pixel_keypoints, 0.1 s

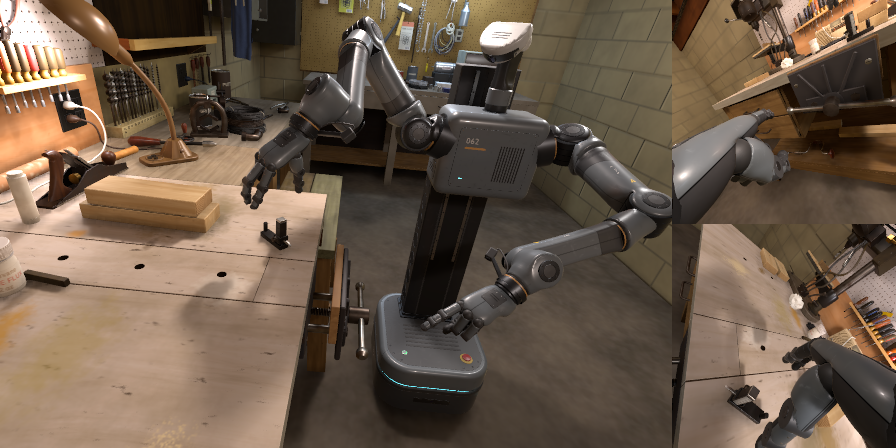R -126 -63 766, -20 79 58, -74 27 -62, 96, tips 17 -13 122, 29 106 123, 6 107 125, -13 40 66. L 241 228 766, -44 78 45, 73 2 68, 16, tips 22 -59 112, 33 -143 96, 6 -40 65, -13 -38 60. Camera 1322, 8 -88 -47

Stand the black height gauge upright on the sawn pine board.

R449387505463454501420472507t500512502i499495501m500494500r500500499 L647601500618657503607662497t500500501i500499499m500500500r500501501
